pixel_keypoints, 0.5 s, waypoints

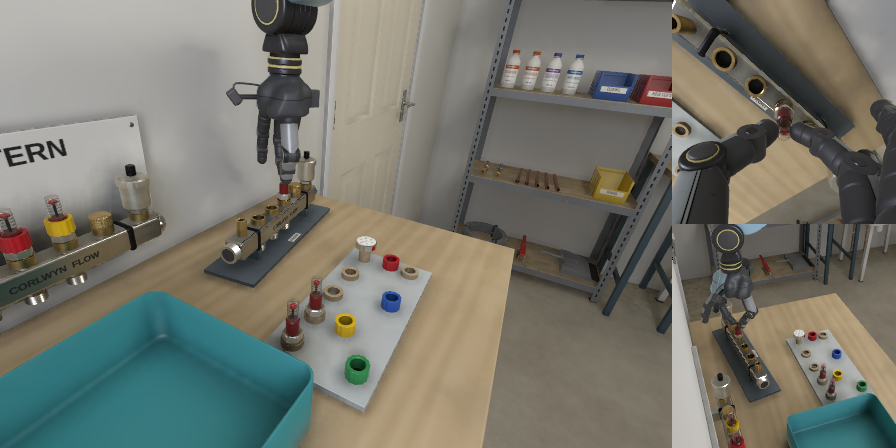R -103 -111 716, -7 89 46, -32 -45 83, 11, tips 0 -18 176, 30 95 176, 0 16 178, -30 94 177. Camera 378, 7 -89 -45

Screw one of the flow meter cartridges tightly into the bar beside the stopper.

R448324499449422491445411507t500492500i500514492m500508500r500515492
